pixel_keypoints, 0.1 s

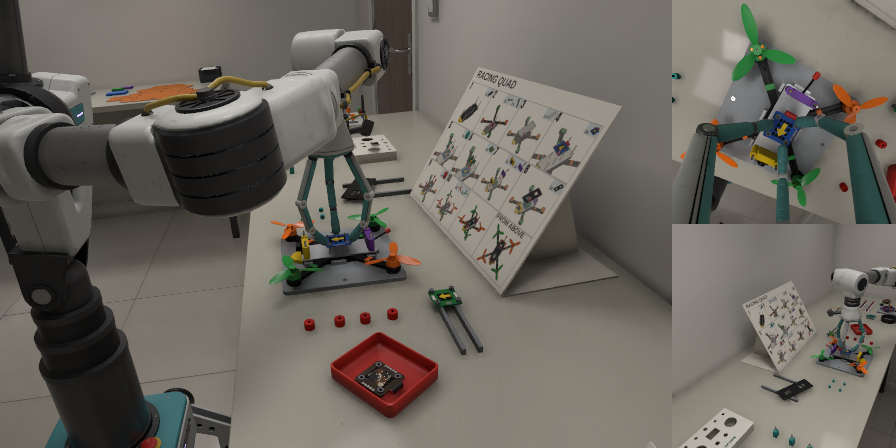R 3 18 859, 9 92 37, 11 36 -92, 38, tips 0 -23 198, 23 11 199, -24 11 199. Base. Camera 428, -8 -90 -42

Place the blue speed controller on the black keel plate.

R494419503500512495502526511t500508498i483492495m517492495 B500500500
